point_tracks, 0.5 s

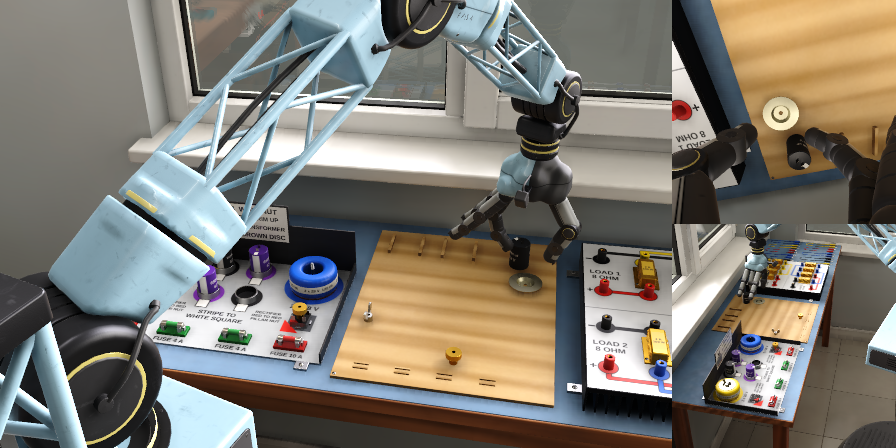R 326 36 1363, 2 85 52, -87 -24 42, 53, tips 0 -42 176, 30 119 162, 0 34 177, -30 119 162. Base. Camera 841, -4 -85 -52
0: (534.0, 182.2, 1.301)
1: (547.3, 249.4, 1.348)
2: (505.5, 238.7, 1.379)
3: (0.000, -0.042, 0.176)
4: (0.030, 0.119, 0.162)
5: (0.000, 0.034, 0.177)
6: (-0.030, 0.119, 0.162)
base: (0.000, 0.000, 0.000)

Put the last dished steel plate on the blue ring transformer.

0: (532.5, 195.0, 1.314)
1: (546.7, 261.2, 1.361)
2: (503.8, 249.9, 1.393)
3: (0.000, -0.041, 0.176)
4: (0.030, 0.124, 0.158)
5: (0.000, 0.038, 0.178)
6: (-0.030, 0.124, 0.158)
